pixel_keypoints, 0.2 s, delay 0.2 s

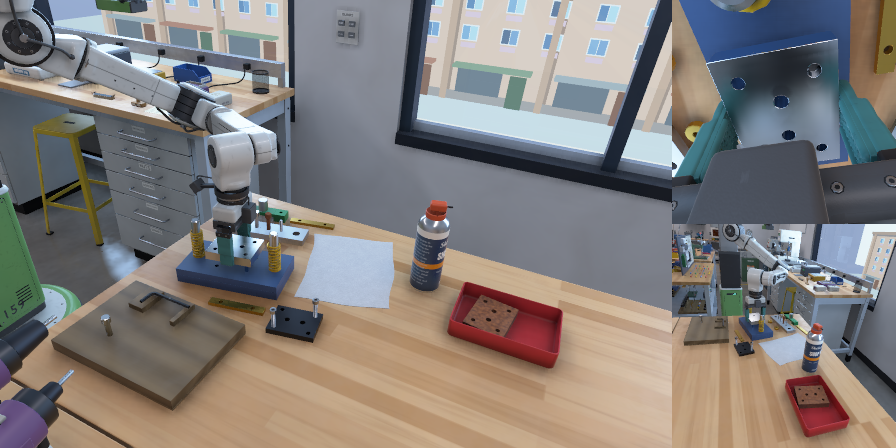R -218 53 1050, -5 85 52, -24 49 -84, 80. Base. Camera 667, 4 -86 -51

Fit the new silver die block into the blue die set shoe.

R396467504408523500391556508 B500500500
